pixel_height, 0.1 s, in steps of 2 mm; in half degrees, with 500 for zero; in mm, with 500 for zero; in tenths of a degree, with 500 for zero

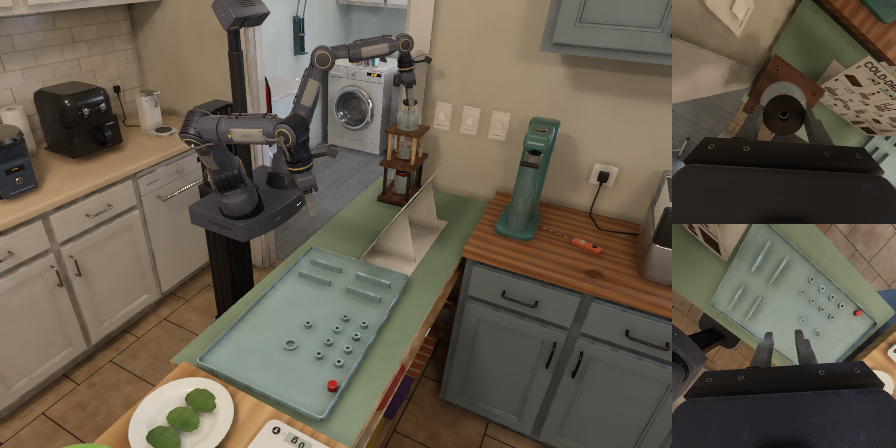R -56 600 1084, 19 98 5, 26 0 -96, 31. L 309 525 1852, 20 98 1, 1 0 -100, 57. Base. Camera 1817, 1 51 86, 100 -2 0

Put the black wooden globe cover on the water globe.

R310207608500500500500 L409103639500500500494 B500500500
